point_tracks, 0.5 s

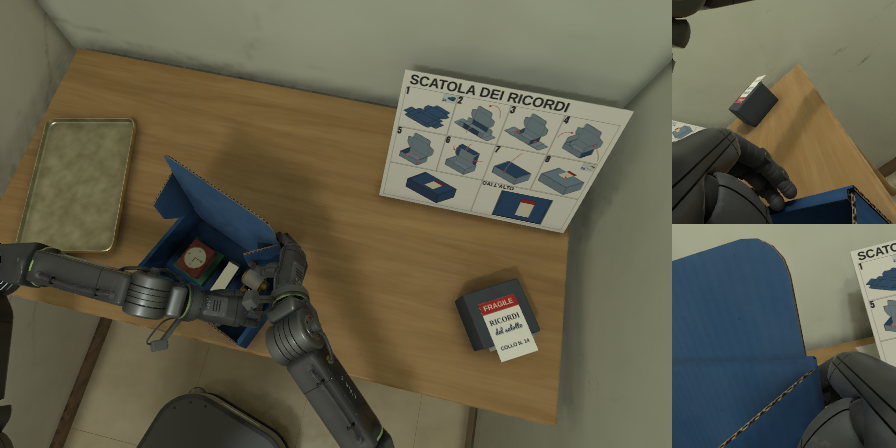R -130 44 839, -66 -25 71, 56 -79 24, 38, tips 10 5 104, 18 58 105, 4 55 105, -11 54 102, -23 53 92. L -177 189 893, 23 34 91, -97 0 24, 26, tips 13 -20 104, 17 -59 105, 4 -59 105, -10 -59 102, -23 -61 92. Base. Camera 1769, -1 -33 -94
0: (303.9, 268.5, 0.754)
1: (253.9, 260.1, 0.832)
2: (273.0, 234.4, 0.846)
3: (0.010, 0.005, 0.104)
4: (0.018, 0.058, 0.105)
5: (0.004, 0.055, 0.105)
6: (-0.011, 0.054, 0.102)
7: (-0.023, 0.053, 0.092)
10: (215.0, 309.9, 0.784)
11: (232.9, 319.7, 0.899)
12: (254.9, 320.9, 0.887)
13: (0.013, -0.020, 0.104)
14: (0.017, -0.059, 0.105)
15: (0.004, -0.059, 0.105)
16: (-0.010, -0.059, 0.102)
17: (-0.023, -0.061, 0.092)
base: (0.000, 0.000, 0.000)

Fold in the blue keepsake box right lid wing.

0: (308.2, 263.3, 0.762)
1: (259.6, 253.1, 0.839)
2: (272.9, 235.8, 0.851)
3: (0.013, 0.019, 0.104)
4: (0.018, 0.049, 0.104)
5: (0.004, 0.051, 0.104)
6: (-0.011, 0.048, 0.102)
7: (-0.023, 0.050, 0.092)
10: (216.3, 309.5, 0.788)
11: (232.9, 319.7, 0.903)
12: (255.4, 320.8, 0.892)
14: (0.017, -0.058, 0.105)
15: (0.004, -0.061, 0.107)
